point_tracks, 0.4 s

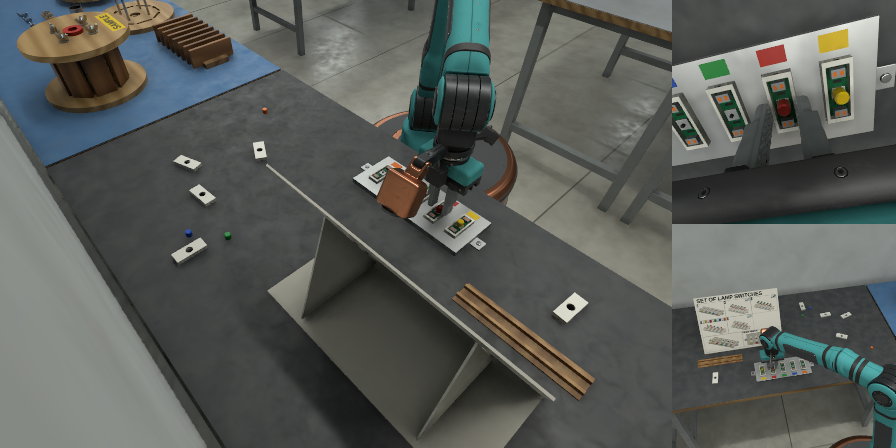R 205 -40 843, 2 68 73, 66 54 -52, 24. Base. Camera 636, -1 -67 -74
0: (450.3, 154.2, 0.755)
1: (430.5, 197.1, 0.854)
2: (448.2, 208.8, 0.832)
base: (0.000, 0.000, 0.000)

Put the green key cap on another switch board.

0: (422.6, 124.9, 0.742)
1: (405.4, 171.7, 0.842)
2: (423.5, 183.3, 0.818)
